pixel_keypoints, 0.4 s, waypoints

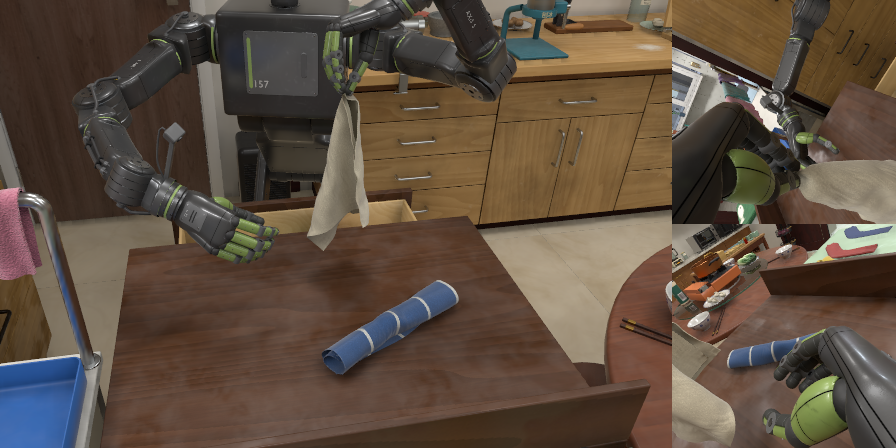R -120 6 1004, 73 19 66, 52 48 -71, 30, tips 15 24 124, 21 69 125, 4 69 125, -12 70 122, -28 72 109. L 12 -217 945, -19 95 26, 98 20 -4, 0, tips 14 -38 126, 21 -50 126, 4 -48 126, -13 -47 122, -28 -49 110. Base. Camera 1496, 1 -84 -54

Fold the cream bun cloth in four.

R369483499423490503439513501t500499500i500501500m500501500r500500500l500500500 L517169517503286518491282522t502485495i499508498m500503498r500500500l500500500 B500500500
